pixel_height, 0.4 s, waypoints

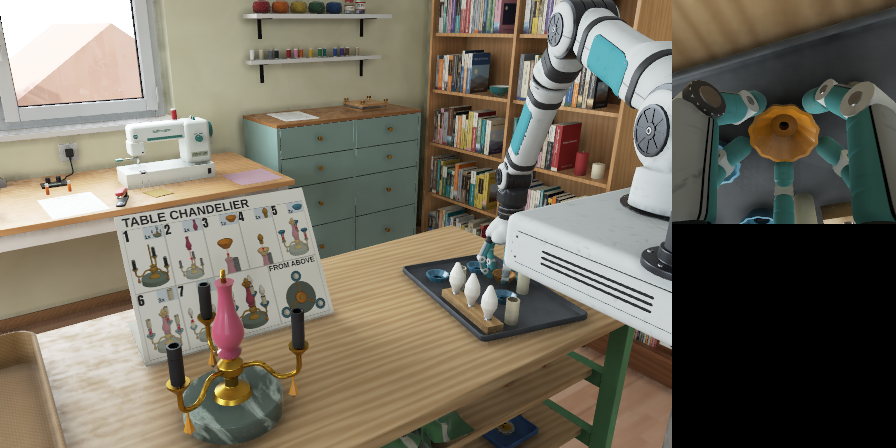R 422 595 1275, 0 100 0, -76 0 -65, 57, tips 0 -37 147, 36 -12 147, 22 30 147, -21 29 147, -36 -12 146. Base. Camera 628, 0 34 94, 100 1 0

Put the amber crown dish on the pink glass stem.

R503271033500500500479t500515495i480507492m487483492r512484492l520506493 B500500500
